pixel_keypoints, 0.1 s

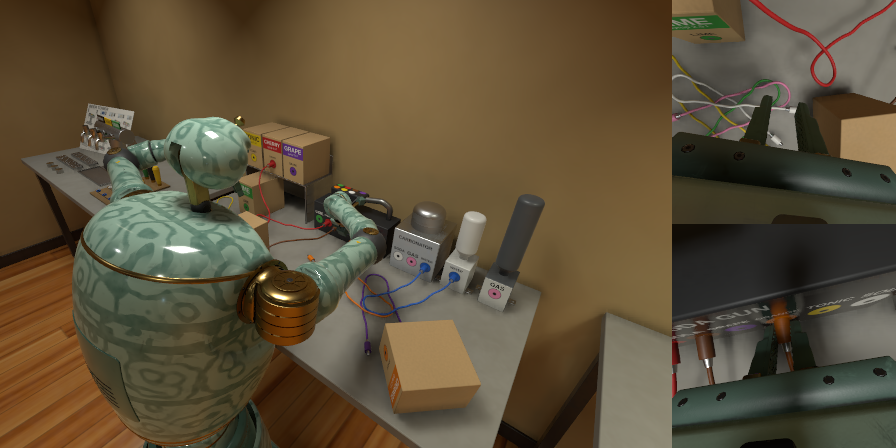R 70 45 1241, 31 51 80, 80 32 -51, 17. L -358 -121 1215, 17 77 61, 55 44 -71, 28. Base. Camera 732, 4 -86 -51

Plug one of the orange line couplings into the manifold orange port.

R508492500516515496520518503 L390407500
